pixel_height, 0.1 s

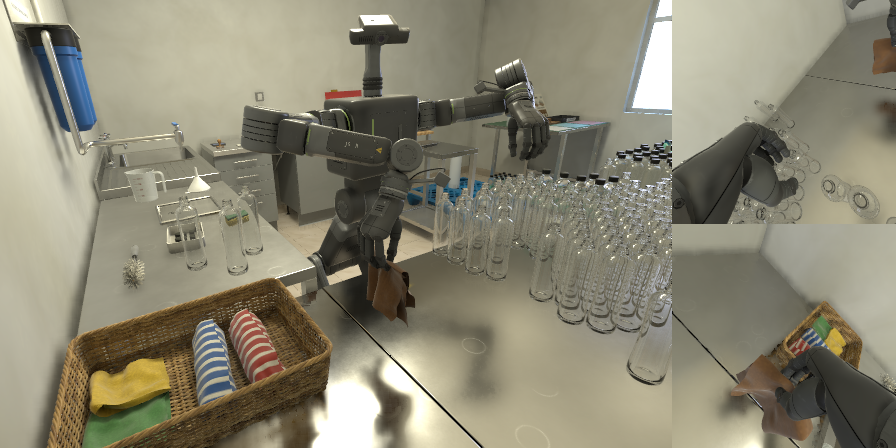R 96 369 677, 13 99 9, -72 16 -67, 0, tips 17 45 121, 22 59 125, 4 58 124, -13 55 122, -28 56 109. L 487 211 968, 0 100 0, -17 0 99, 31, tips 15 -24 124, 21 -70 125, 4 -70 125, -12 -70 122, -28 -72 109. Base. Camera 604, -2 38 93, 100 4 0

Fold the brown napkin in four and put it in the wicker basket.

R364262250501492497500t502519491i499484494m501494497r500499500l500500500 L518153393500500500499t500500500i500500500m500500500r500500500l500500500 B500500500
